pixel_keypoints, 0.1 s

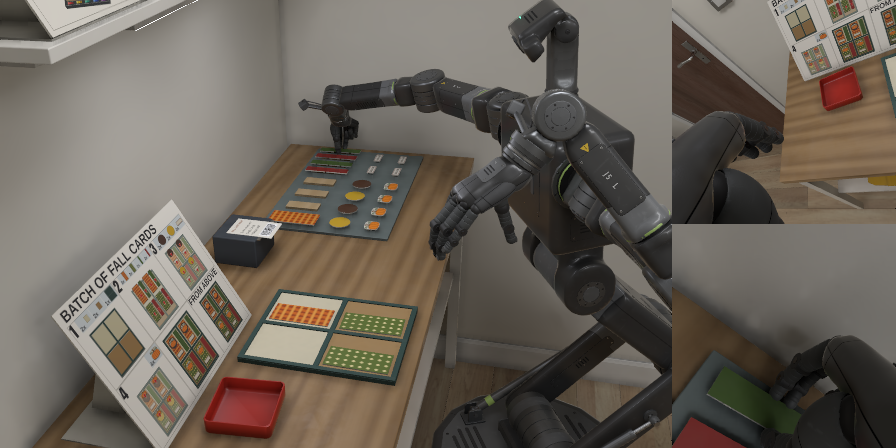R 14 -238 2377, 3 88 47, 27 -46 85, 24, tips 15 26 124, 23 64 125, 6 65 125, -10 40 59, -21 40 53. L 207 25 1131, 3 88 47, 98 -11 15, 96, tips 15 12 123, 21 -106 124, 4 -106 125, -13 -107 122, -28 -104 102. Base. Camera 1725, -3 -88 -47

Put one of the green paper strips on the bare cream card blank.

R502324493502381496504375491t502512497i499495499m500496499r500501498l500501499 L641413501672516501599529501 B500500500
